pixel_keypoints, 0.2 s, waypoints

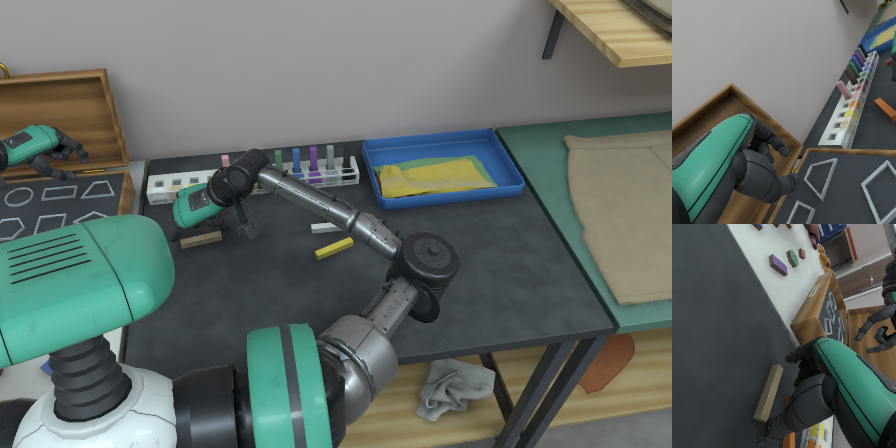R -266 18 1042, -12 39 91, -96 18 -20, 64, tips 14 -7 124, 15 100 126, 6 43 74, -10 40 66, -21 39 60. L -503 -111 1033, 29 35 89, -56 82 -15, 12, tips 15 -28 125, 16 -67 126, 6 -43 74, -10 -40 66, -22 -39 59. Base. Camera 1593, 1 -70 -72

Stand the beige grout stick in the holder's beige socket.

R355468495383503494343513496t500505500i500497500m500500500r500500500l500500500 L192367500237421500245405500t500500500i500500500m500500499r500500500l500500500 B500500500
